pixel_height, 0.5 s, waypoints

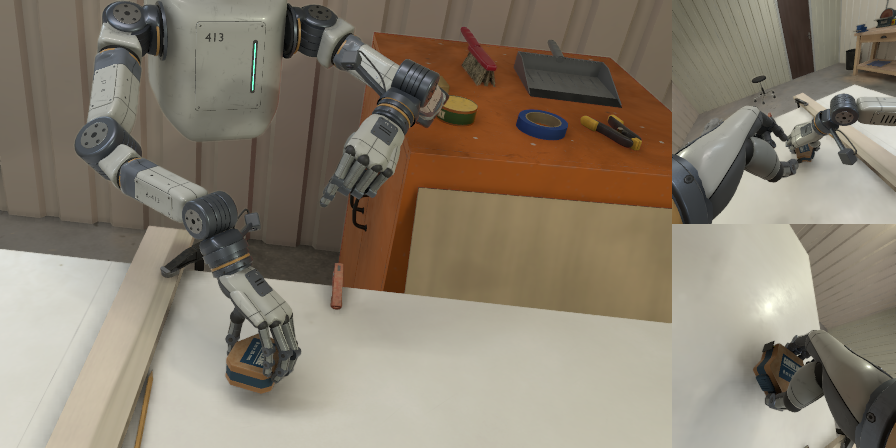R -27 718 752, -7 96 -26, 91 -4 -41, 66, tips 16 6 125, 21 85 126, 4 89 125, -13 92 121, -27 83 109. L 52 504 881, -46 87 -18, 12 26 96, 20, tips 15 -22 125, 15 -70 126, 6 -43 74, -10 -40 66, -21 -39 60. Camera 797, 7 53 84, 99 -12 0

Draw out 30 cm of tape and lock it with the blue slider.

R222286192500537499485t500532496i499483499m500489499r500496500l500501500 L289218277492513511489t500492500i500505500m500500500r500500500l500500501
